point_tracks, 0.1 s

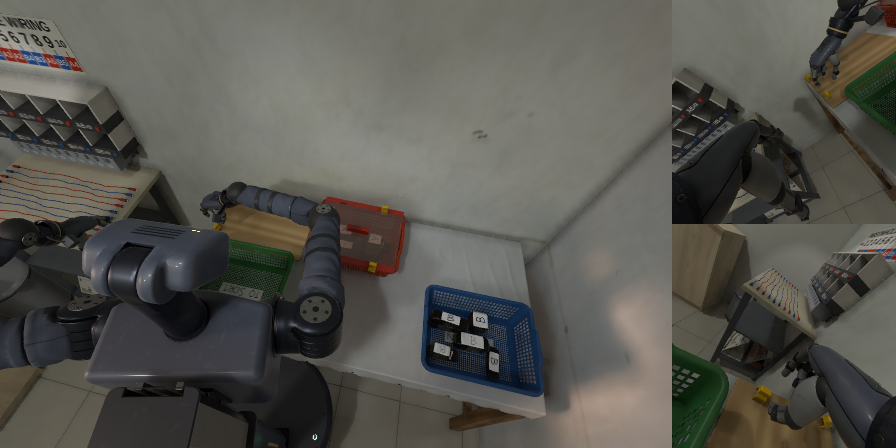R -447 -23 1165, -18 54 82, -92 -39 6, 27, tips 15 17 124, 15 76 125, 6 43 74, -10 40 66, -21 39 59. L -682 59 923, -2 60 80, -19 79 -59, 96, tips 15 12 123, 21 -106 124, 4 -106 125, -13 -107 122, -28 -104 102. Base. Camera 1780, 2 -60 -80
0: (209.0, 197.0, 1.066)
1: (219.6, 219.3, 1.163)
2: (208.1, 214.3, 1.166)
3: (0.015, 0.017, 0.124)
4: (0.015, 0.076, 0.125)
5: (0.006, 0.043, 0.074)
6: (-0.010, 0.040, 0.066)
7: (-0.021, 0.039, 0.059)
10: (75.3, 218.3, 0.827)
11: (88.9, 260.3, 0.889)
12: (113.7, 227.5, 0.957)
13: (0.015, 0.012, 0.123)
14: (0.021, -0.106, 0.124)
15: (0.004, -0.106, 0.125)
16: (-0.013, -0.107, 0.122)
17: (-0.028, -0.104, 0.102)
base: (0.000, 0.000, 0.000)

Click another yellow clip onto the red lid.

0: (210.4, 201.9, 1.087)
1: (220.6, 223.3, 1.185)
2: (209.2, 218.3, 1.187)
3: (0.015, 0.018, 0.124)
5: (0.006, 0.044, 0.075)
10: (75.3, 218.4, 0.826)
11: (89.0, 260.3, 0.889)
12: (113.8, 227.5, 0.957)
